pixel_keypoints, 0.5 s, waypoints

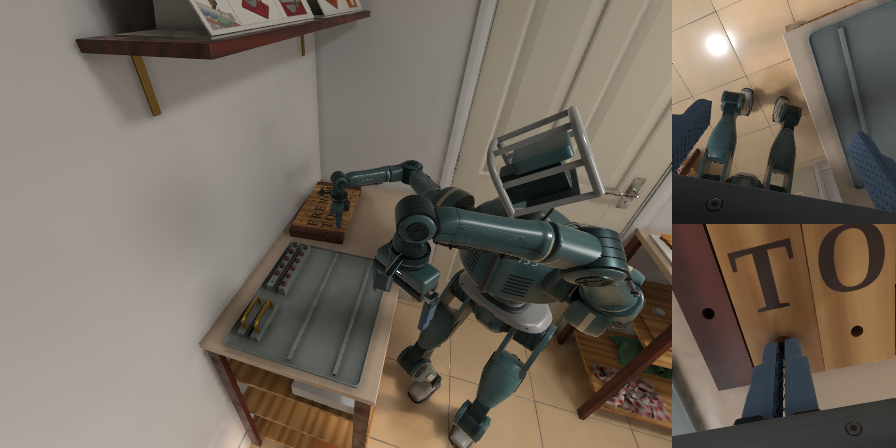R 13 -4 1318, 0 80 61, 24 -59 77, 4. L 127 158 608, 1 80 61, -61 -47 63, 110. Base. Camera 854, -1 -80 -60

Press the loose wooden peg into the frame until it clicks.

R502463502501502498504494505 L569551502539587501587648501 B500500500
